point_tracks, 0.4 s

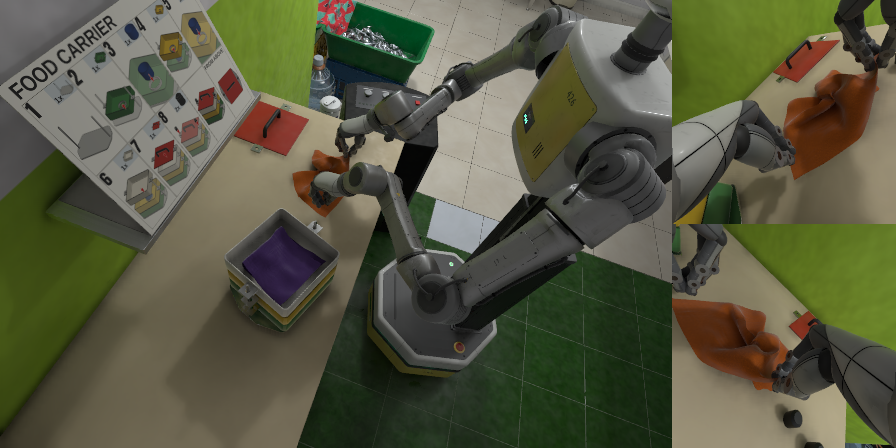R 34 -236 1293, -15 54 83, -98 -16 -7, 0, tips 16 39 136, 26 51 135, 7 55 137, -11 51 132. L -32 -72 1176, -14 53 84, 81 54 -21, 0, tips 17 -43 135, 25 -53 135, 6 -54 135, -11 -55 132. Base. Camera 1817, 14 -54 -83
0: (352.1, 124.5, 1.194)
1: (348.3, 152.1, 1.294)
2: (342.4, 151.0, 1.293)
3: (0.016, 0.039, 0.136)
4: (0.026, 0.051, 0.135)
5: (0.007, 0.055, 0.137)
6: (-0.011, 0.051, 0.132)
10: (329.5, 173.6, 1.075)
11: (327.1, 200.9, 1.173)
12: (321.7, 197.3, 1.178)
13: (0.017, -0.043, 0.135)
14: (0.025, -0.053, 0.135)
15: (0.006, -0.054, 0.135)
16: (-0.011, -0.055, 0.132)
base: (0.000, 0.000, 0.000)

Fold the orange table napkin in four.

0: (351.9, 124.6, 1.194)
1: (348.2, 152.2, 1.294)
2: (342.2, 151.1, 1.293)
3: (0.019, 0.062, 0.128)
4: (0.023, 0.042, 0.131)
5: (0.006, 0.047, 0.133)
10: (327.7, 171.0, 1.086)
11: (330.4, 201.6, 1.180)
12: (315.2, 191.5, 1.192)
13: (0.014, -0.020, 0.134)
14: (0.026, -0.079, 0.136)
15: (0.006, -0.082, 0.135)
16: (-0.011, -0.077, 0.132)
